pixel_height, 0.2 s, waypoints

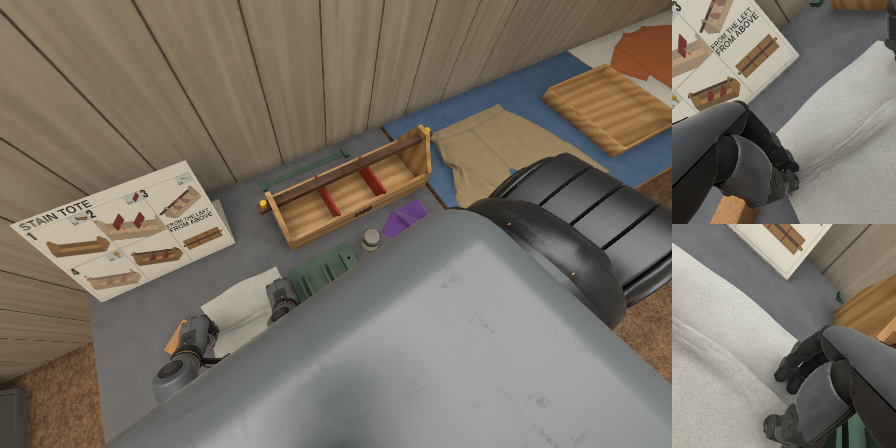R -160 831 152, 4 100 3, -43 -1 90, 34, tips 15 20 123, 26 72 125, 6 68 125, -13 40 67. L -336 798 56, -2 100 1, 39 1 -92, 0, tips 17 -38 123, 24 -51 125, 6 -47 123, -14 -43 57. Base. Head -36 64. Camera 848, 0 90 44, 100 0 0

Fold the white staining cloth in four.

R283300012500500500492t502504500i500496500m500495500r500500500 L212332049t506463480i498522489m500515489r500500500 B500500500
